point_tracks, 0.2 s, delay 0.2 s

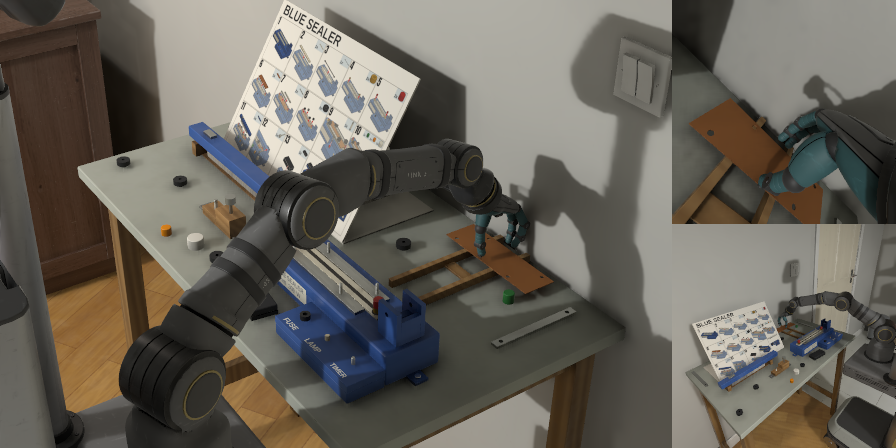R 259 33 1772, 0 84 54, 84 -29 45, 48, tips 13 9 105, 18 70 105, 3 70 105. Base. Camera 1018, 0 -84 -54
0: (501.8, 179.0, 1.708)
1: (479.3, 249.6, 1.757)
2: (512.0, 237.0, 1.788)
3: (0.013, 0.009, 0.105)
4: (0.018, 0.070, 0.105)
5: (0.003, 0.070, 0.105)
base: (0.000, 0.000, 0.000)

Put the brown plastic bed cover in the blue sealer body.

0: (500.7, 185.8, 1.714)
1: (479.7, 255.4, 1.765)
2: (509.8, 243.8, 1.793)
3: (0.012, 0.013, 0.105)
5: (0.003, 0.065, 0.105)
